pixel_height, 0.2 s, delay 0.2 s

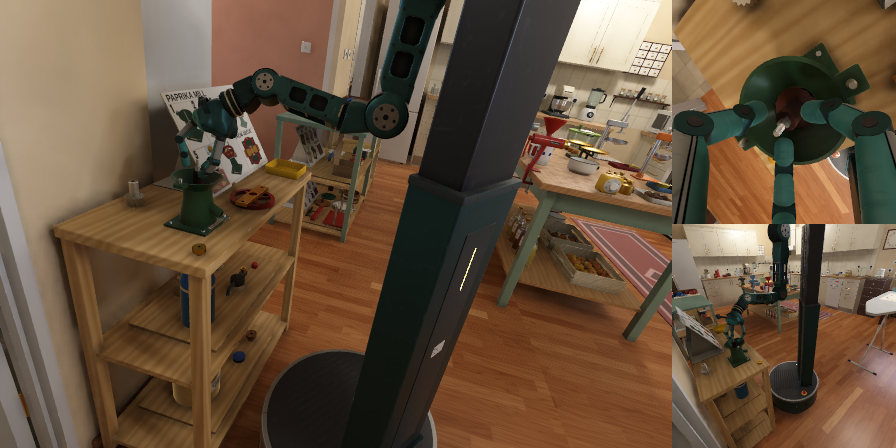R -278 291 806, -34 94 -5, 92 34 18, 35, tips 0 -26 152, 23 13 152, -23 13 153. Base. Camera 438, 7 43 90, 99 -15 0

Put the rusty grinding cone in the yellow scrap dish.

R198173128500500500501t500500500i500500500m500500499 B500500500
